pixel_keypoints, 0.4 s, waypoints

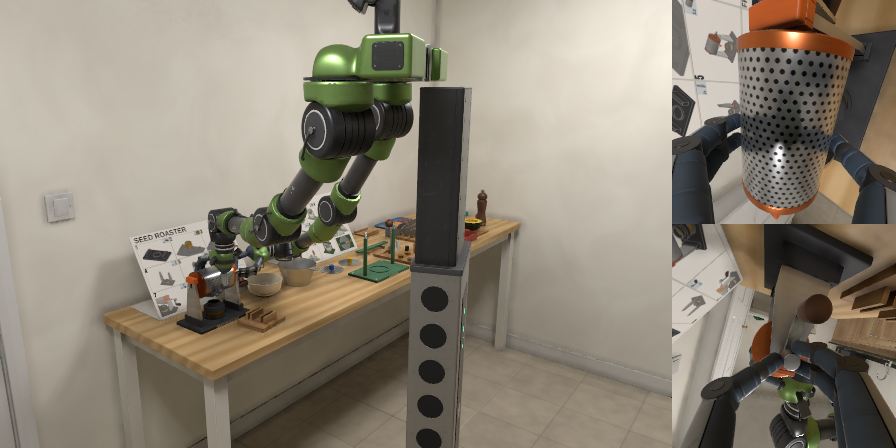R -342 158 1905, -51 45 -73, 84 45 -31, 9, tips 0 -10 143, 12 17 147, -12 16 146. L -419 184 1795, -50 65 58, 60 74 -31, 88, tips 0 54 144, 12 -52 147, -12 -52 147. Base. Camera 1560, 0 -97 -24

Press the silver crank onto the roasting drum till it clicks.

R423541500396561502408572498t500483502i500509500m500509500 L387549500384605498362560502t500511501i500491500m500491500 B500500500
